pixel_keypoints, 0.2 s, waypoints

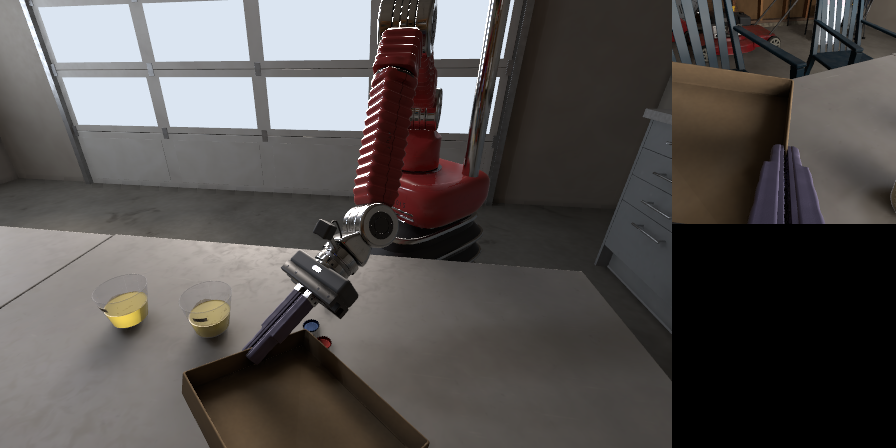R -121 191 511, -66 69 -30, -65 -33 68, 2. Camera 1180, -1 -89 -45

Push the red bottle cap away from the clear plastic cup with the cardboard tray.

R480604518429697521424686514
